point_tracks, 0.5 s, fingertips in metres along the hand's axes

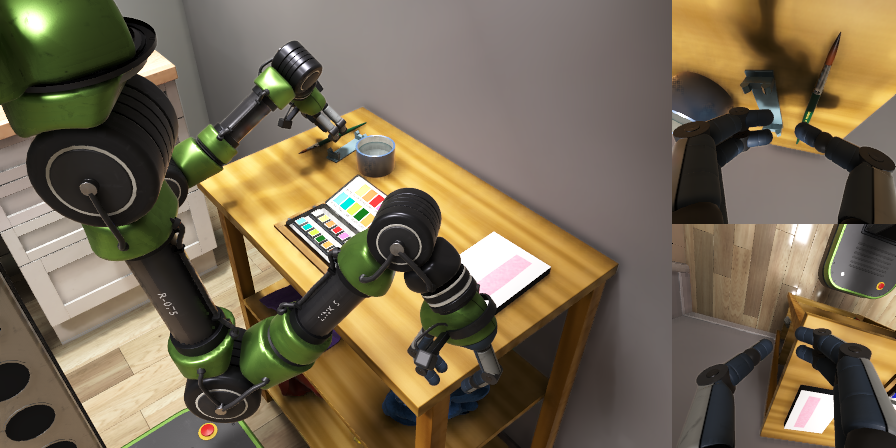R 151 196 790, 7 76 65, -84 -31 44, 25, tips 0 -21 145, 12 21 147, -12 20 147. L -9 -203 1369, 48 55 68, -58 -39 72, 21, tips 0 19 129, 12 -18 130, -12 -18 131. Base. Camera 771, -6 -76 -65
0: (457.7, 313.6, 0.712)
1: (467.9, 382.3, 0.780)
2: (435.8, 367.9, 0.800)
3 thumb: (0.000, -0.021, 0.145)
4 index: (0.012, 0.021, 0.147)
5 middle: (-0.012, 0.020, 0.147)
10: (303.5, 95.1, 1.287)
11: (325.8, 129.8, 1.383)
12: (336.3, 134.9, 1.354)
13 thumb: (0.000, 0.019, 0.129)
14 index: (0.012, -0.018, 0.130)
15 middle: (-0.012, -0.018, 0.131)
base: (0.000, 0.000, 0.000)

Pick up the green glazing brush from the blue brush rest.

0: (457.7, 313.5, 0.712)
1: (467.9, 382.2, 0.780)
2: (435.8, 367.8, 0.800)
3 thumb: (0.000, -0.022, 0.145)
4 index: (0.012, 0.020, 0.147)
5 middle: (-0.012, 0.021, 0.147)
10: (306.0, 96.8, 1.316)
11: (326.0, 126.1, 1.421)
12: (339.1, 129.1, 1.396)
14 index: (0.012, -0.018, 0.131)
